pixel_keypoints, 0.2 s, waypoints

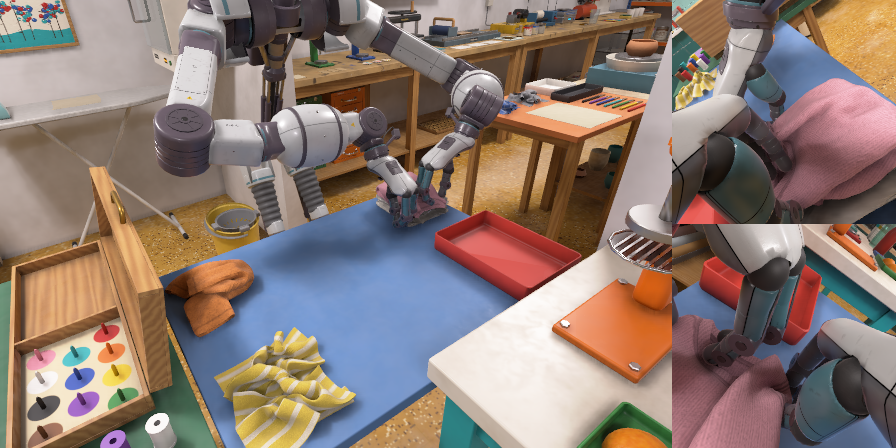R 166 -14 1090, 4 86 52, 54 42 -73, 0, tips 20 54 151, 30 71 155, 6 64 152. L 268 -82 1124, 4 85 52, 83 -32 45, 35, tips 21 -30 153, 30 -85 155, 6 -85 154. Base. Camera 585, -5 -86 -51

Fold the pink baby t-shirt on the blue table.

R563429500559489500564493500t505517493i500483493m500498499 L601394502604452502590460501t500500500i500500500m500499500 B500500500
